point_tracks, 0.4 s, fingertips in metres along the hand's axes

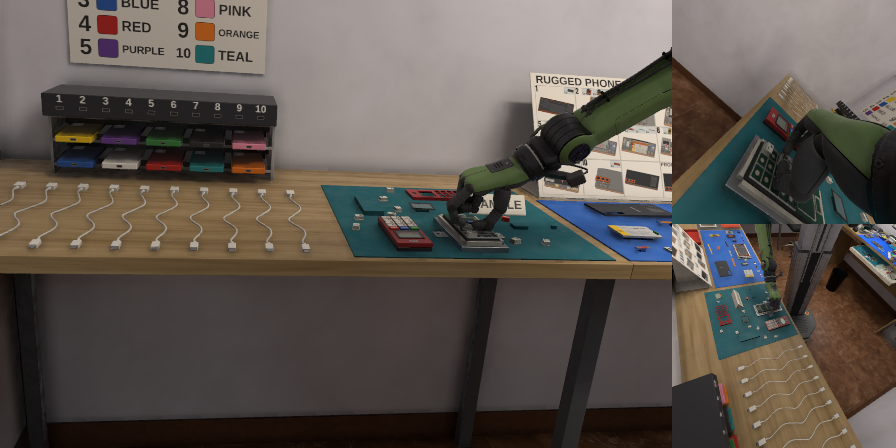R 223 7 1094, -32 84 43, -94 -23 -25, 4, tips 18 33 106, 18 59 108, 6 44 64, -10 42 57. Base. Camera 355, 7 -95 -31
0: (494.1, 165.9, 1.042)
1: (470.3, 228.8, 1.097)
2: (458.2, 225.7, 1.091)
3 thumb: (0.018, 0.033, 0.106)
4 index: (0.018, 0.059, 0.108)
5 middle: (0.006, 0.044, 0.064)
6 ring: (-0.010, 0.042, 0.057)
base: (0.000, 0.000, 0.000)

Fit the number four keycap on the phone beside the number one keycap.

0: (495.4, 166.1, 1.040)
1: (470.8, 229.1, 1.094)
2: (460.4, 226.5, 1.089)
3 thumb: (0.018, 0.036, 0.105)
4 index: (0.019, 0.054, 0.106)
5 middle: (0.007, 0.044, 0.064)
